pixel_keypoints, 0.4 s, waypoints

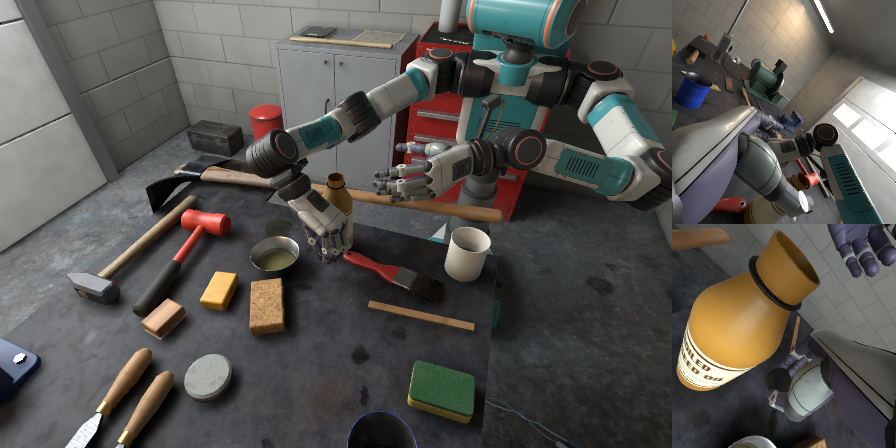R -18 52 745, -3 82 57, 91 26 -33, 29, tips 16 26 121, 21 70 123, 3 69 124, -12 64 120, -28 65 108. L 101 -112 657, -87 -14 47, 46 -59 67, 93, tips 15 10 122, 21 -103 119, 4 -105 123, -13 -106 119, -28 -102 98. Camera 595, -2 -76 -65

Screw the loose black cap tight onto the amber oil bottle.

R490403422482486426498492432t502529488i500481496m501485495r500500500l500500500 L623413500
